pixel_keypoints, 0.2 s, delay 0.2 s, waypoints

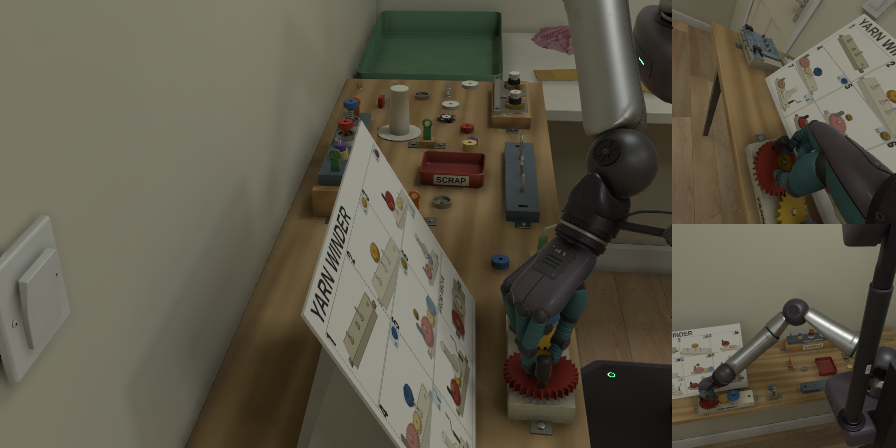R 239 154 996, 3 88 48, -81 30 -50, 9, tips 14 33 124, 15 68 125, 6 45 63, -10 42 56, -22 42 51. Base. Camera 673, -3 -88 -48

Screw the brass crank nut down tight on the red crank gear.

R715567502713698498699704506t502511496i501487497m500500500r500501500l500500500 B500500500
